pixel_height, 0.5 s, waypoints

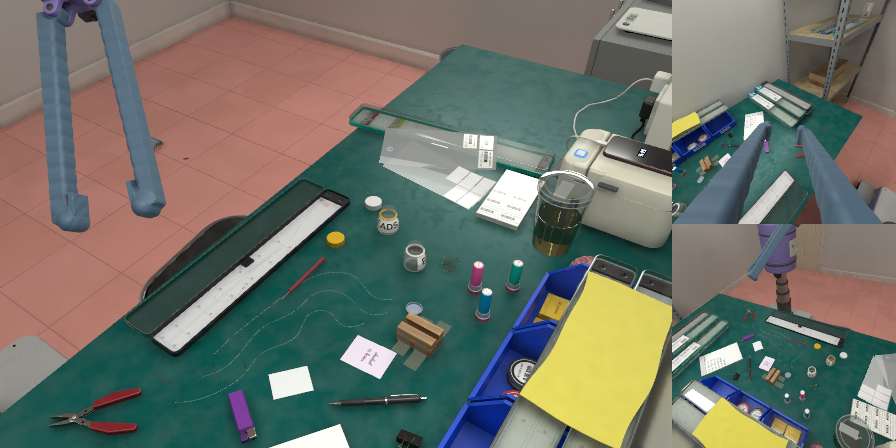R -293 459 573, 17 68 -71, -98 17 -7, 68. Camera 767, -2 65 76, 100 3 0

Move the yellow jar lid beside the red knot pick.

R230201216527462510488
